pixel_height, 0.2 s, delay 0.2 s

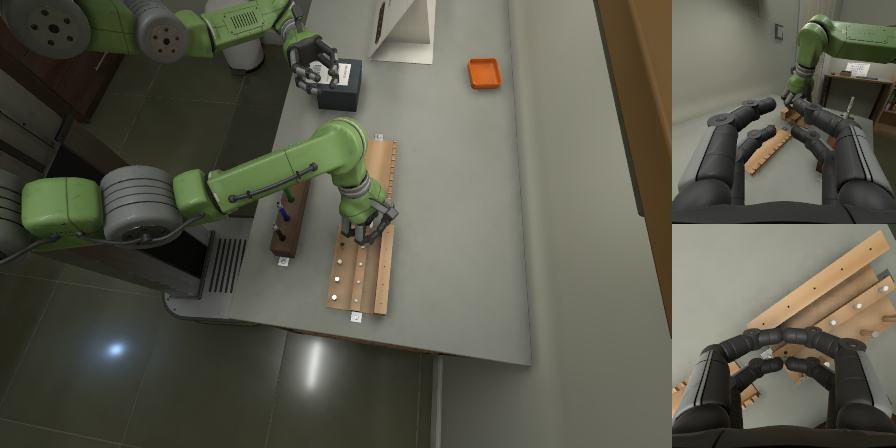R 50 653 242, 26 94 -22, -66 0 -75, 0, tips 18 -7 130, 18 6 131, -18 9 131, -18 -9 131. L -52 527 551, 44 0 -90, -90 0 -44, 18, tips 18 17 147, 18 -17 147, -18 -17 147, -18 17 146. Base. Camera 716, -4 93 37, 100 5 0

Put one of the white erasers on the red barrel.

R362198143500500500500t500501500i500498499m500495497r500505498 L323079189500500500499t500500500i500500500m500500500r500500500 B500500500
